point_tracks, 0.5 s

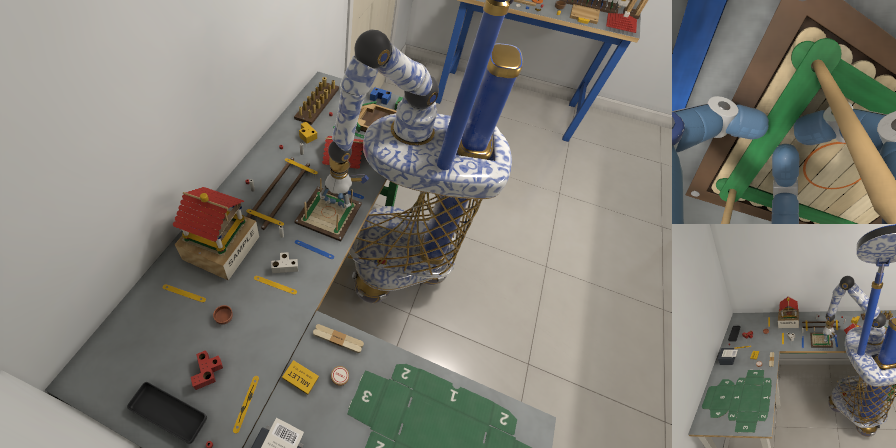R 7 -79 1521, -2 61 79, -42 72 -56, 18, tips 0 -20 133, 13 9 132, -13 9 132. Base. Camera 1183, 3 -60 -80
0: (337.8, 178.5, 1.425)
1: (339.0, 197.8, 1.531)
2: (334.6, 204.9, 1.510)
3: (0.000, -0.020, 0.133)
4: (0.013, 0.009, 0.132)
5: (-0.013, 0.009, 0.132)
base: (0.000, 0.000, 0.000)

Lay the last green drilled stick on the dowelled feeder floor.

0: (338.2, 167.7, 1.383)
1: (340.4, 186.7, 1.494)
2: (334.0, 197.1, 1.463)
3: (0.000, -0.027, 0.133)
4: (0.022, 0.013, 0.133)
5: (-0.022, 0.013, 0.133)
